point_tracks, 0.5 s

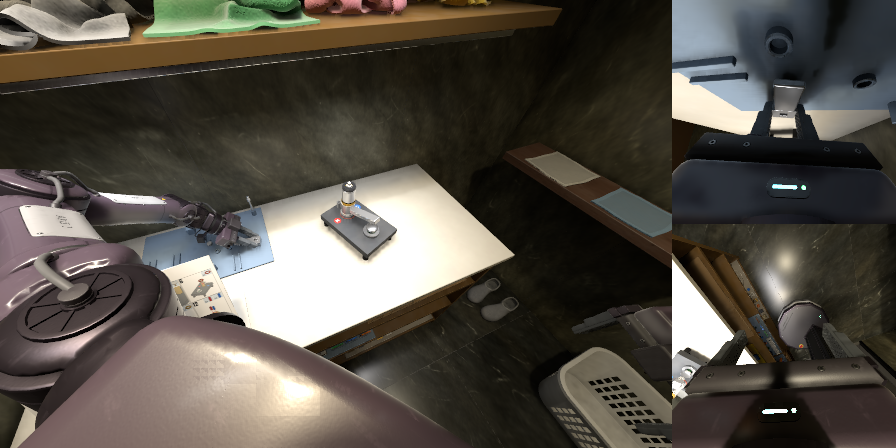R 409 219 329, 0 64 77, 3 77 -64, 110. L -297 59 811, 66 41 63, -13 -76 63, 32. Base. Camera 687, 0 -64 -77
0: (721.8, 356.9, 0.237)
1: (581.3, 325.1, 0.370)
2: (655.7, 432.6, 0.287)
10: (220.6, 226.0, 0.736)
11: (253.8, 233.6, 0.828)
12: (252.4, 245.1, 0.795)
base: (0.000, 0.000, 0.000)

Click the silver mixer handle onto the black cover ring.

0: (720.0, 355.5, 0.237)
1: (580.5, 324.3, 0.371)
2: (654.5, 431.3, 0.288)
10: (220.9, 226.2, 0.737)
11: (254.2, 232.6, 0.833)
12: (252.4, 247.0, 0.792)
